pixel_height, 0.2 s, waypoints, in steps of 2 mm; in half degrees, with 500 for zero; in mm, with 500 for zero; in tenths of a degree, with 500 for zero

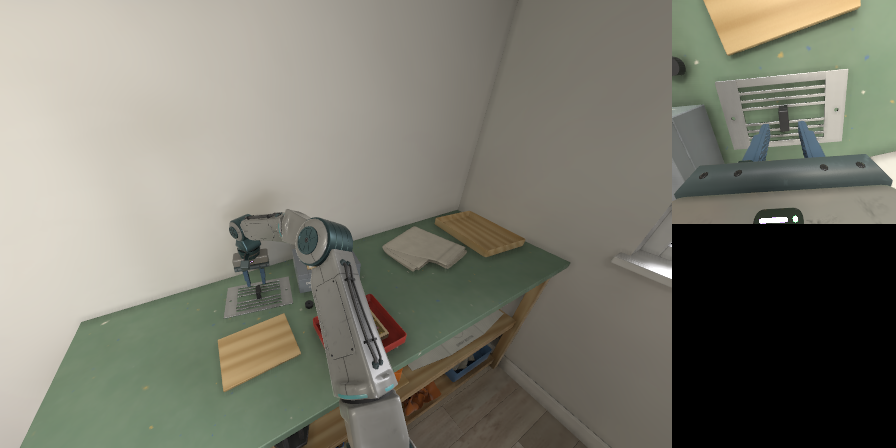R -285 598 628, 0 100 0, -96 0 -28, 40. Base. Camera 1532, 0 50 87, 100 0 0

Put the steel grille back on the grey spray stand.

R256285456500500500494
